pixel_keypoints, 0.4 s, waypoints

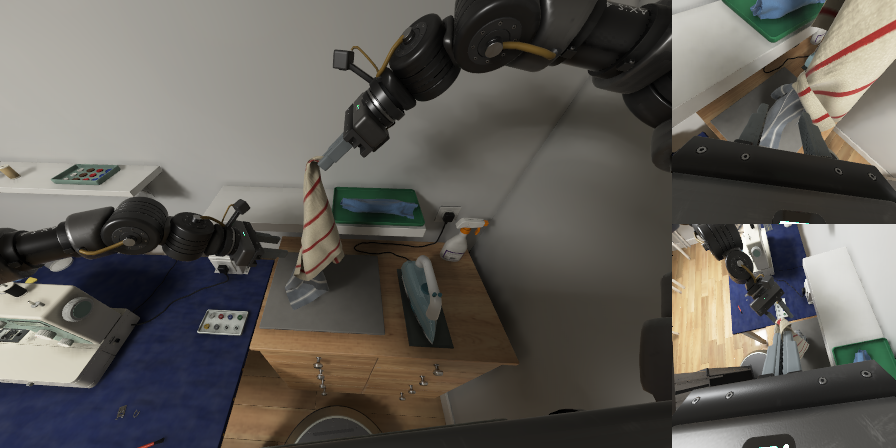R -19 -117 419, -67 49 56, 6 -71 70, 2. L -152 60 592, 65 17 74, 52 61 -60, 44. Base. Head -5 45. Camera 1644, 0 -71 -71

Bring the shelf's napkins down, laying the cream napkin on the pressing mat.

R538333501489412496490401505 L394522508444544499437519501 B500500500
